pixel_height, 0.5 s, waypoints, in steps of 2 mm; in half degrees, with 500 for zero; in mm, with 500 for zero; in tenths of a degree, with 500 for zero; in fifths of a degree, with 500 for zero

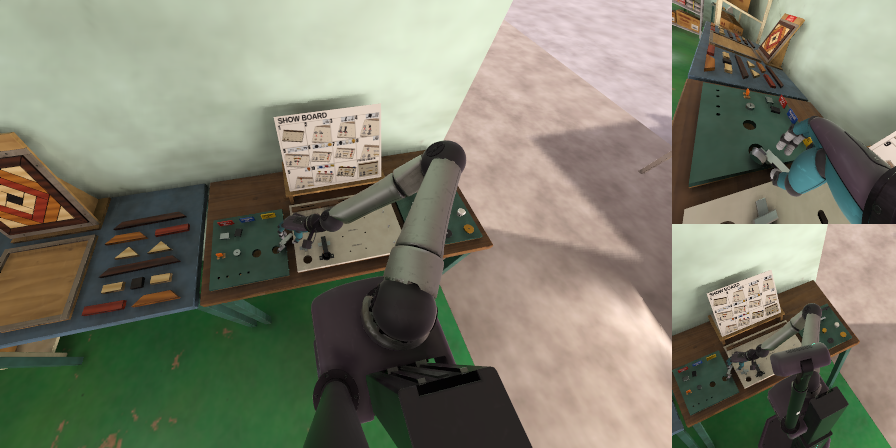R -180 796 394, -30 95 -8, -87 -24 43, 29, tips 15 25 124, 24 69 126, 6 69 125, -10 40 66, -21 39 60. Base. Head -12 60. Camera 1752, 0 87 50, 100 0 0

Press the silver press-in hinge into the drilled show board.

R284237465497522509500t500500500r500500500l501500500
